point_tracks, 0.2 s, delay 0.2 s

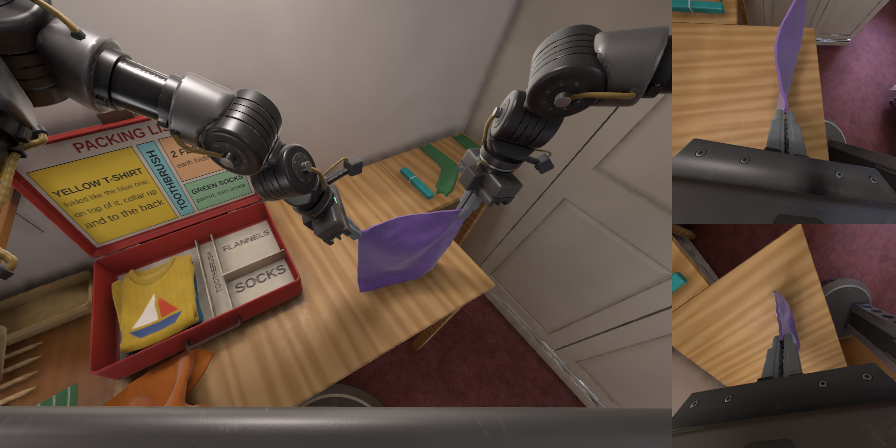R 273 -28 568, -9 63 77, 22 76 -61, 3. L 36 16 538, 54 43 73, 21 77 -61, 2. Base. Head 0 52. Camera 687, 0 -62 -79
0: (493.4, 164.7, 0.475)
1: (459.9, 205.9, 0.575)
2: (465.3, 213.7, 0.561)
10: (318.4, 202.3, 0.451)
11: (354.3, 235.3, 0.531)
12: (351.5, 226.7, 0.545)
base: (0.000, 0.000, 0.000)
head: (0.002, 0.906)

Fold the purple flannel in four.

0: (479.3, 163.7, 0.510)
1: (450.2, 202.9, 0.609)
2: (454.5, 209.4, 0.596)
10: (316.8, 198.1, 0.486)
11: (350.2, 229.9, 0.567)
12: (347.5, 221.4, 0.581)
base: (0.000, 0.000, -0.001)
